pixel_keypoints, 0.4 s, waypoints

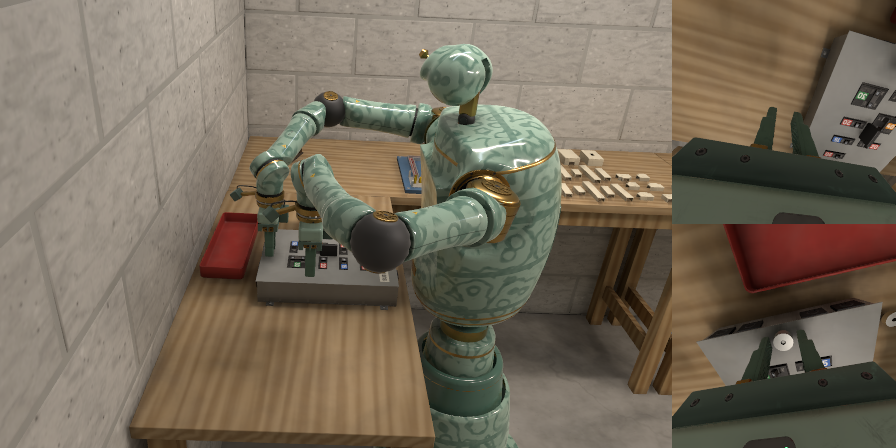R -164 58 1416, -4 89 46, 0 -46 89, 36. L -55 92 1205, -5 88 47, 0 -47 88, 22. Base. Camera 1661, 4 -88 -47

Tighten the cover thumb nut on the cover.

R433468500434536512434530489 L475488500 B500500500
